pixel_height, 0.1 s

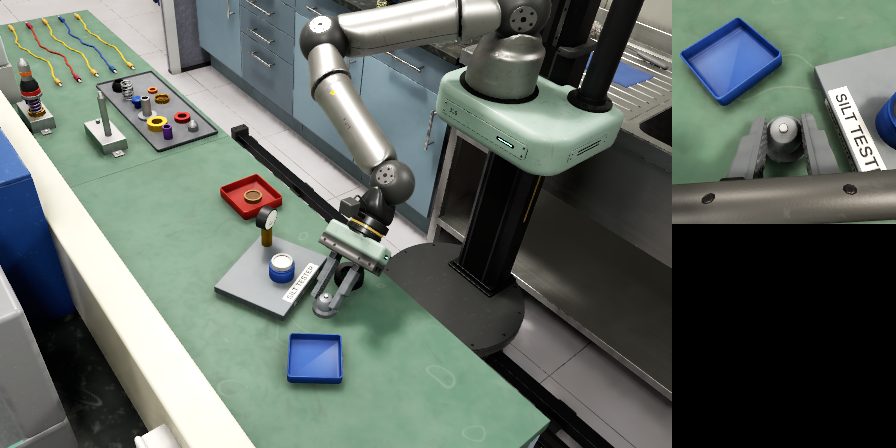R 35 740 679, -46 65 -61, -80 0 60, 28. Camera 768, 4 65 76, 100 -7 0

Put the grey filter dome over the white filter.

R326290041500501500497
